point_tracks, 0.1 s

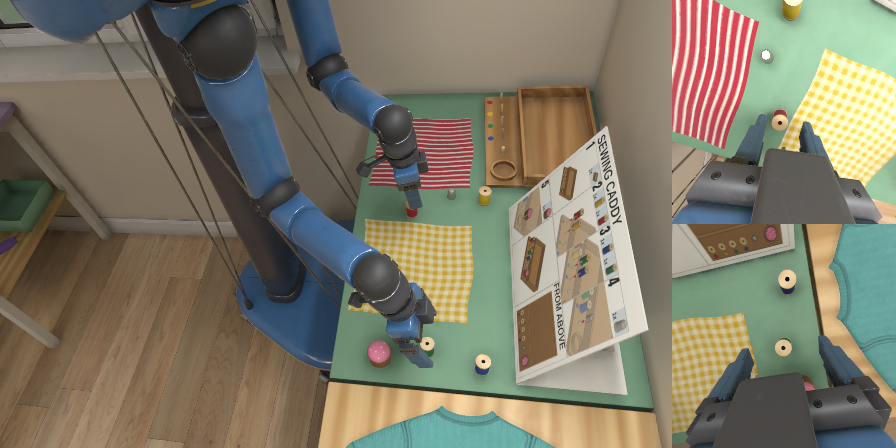R 170 213 1005, 47 57 67, -17 81 -57, 94. L 178 -69 1214, 30 57 77, 3 80 -60, 48. Base. Camera 1026, -15 -59 -79
0: (400.1, 305.8, 0.924)
1: (427.0, 308.4, 1.037)
2: (422.7, 364.2, 0.972)
10: (402.6, 157.7, 1.122)
11: (414.7, 204.3, 1.193)
12: (411.3, 181.5, 1.234)
base: (0.000, 0.000, 0.000)

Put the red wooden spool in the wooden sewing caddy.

0: (400.4, 305.2, 0.925)
1: (427.2, 307.9, 1.038)
2: (423.0, 363.7, 0.973)
10: (400.0, 159.5, 1.131)
11: (412.4, 205.5, 1.203)
12: (408.7, 182.8, 1.244)
base: (0.000, 0.001, 0.000)
